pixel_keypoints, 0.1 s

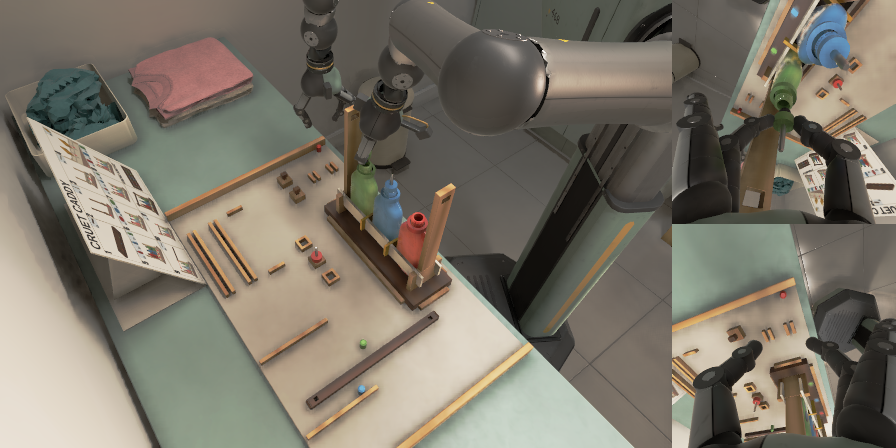R -34 -256 1183, 0 61 80, 94 -27 20, 51, tips 0 -35 145, 23 100 132, 0 33 147, -23 102 129. L 62 -145 979, -19 46 87, -44 75 -49, 18, tips 0 18 144, 23 -89 140, 0 -17 146, -23 -88 141. Base. Camera 949, -1 -60 -80

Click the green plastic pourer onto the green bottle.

R484279500470348499500337501t500500500i500503497m500501500r500500500 L545333504528397508532385500t500478490i500500500m500534482r500499500 B500500500
